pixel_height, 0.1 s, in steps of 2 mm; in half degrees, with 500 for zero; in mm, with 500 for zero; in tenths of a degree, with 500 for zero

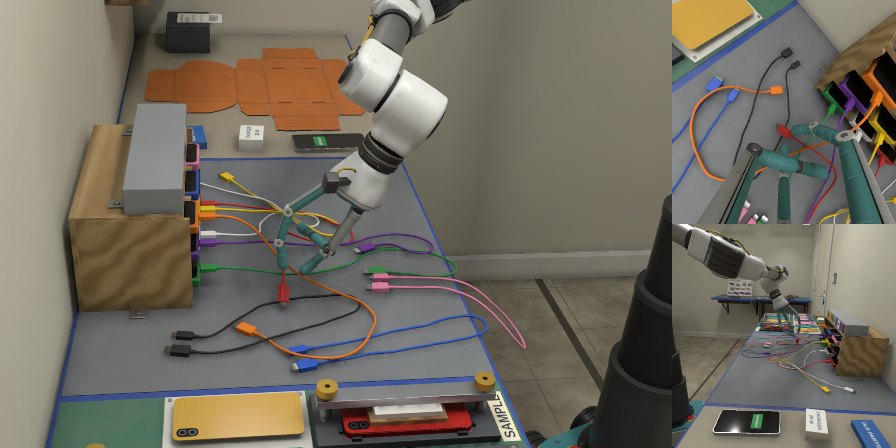R -20 681 1034, -49 87 -3, -32 -15 93, 49, tips 0 53 155, 17 10 200, -17 10 200. Base. Camera 1596, 3 50 86, 100 -5 0

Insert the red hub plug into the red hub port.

R294281448508489509499t500500500i500500500m500500500
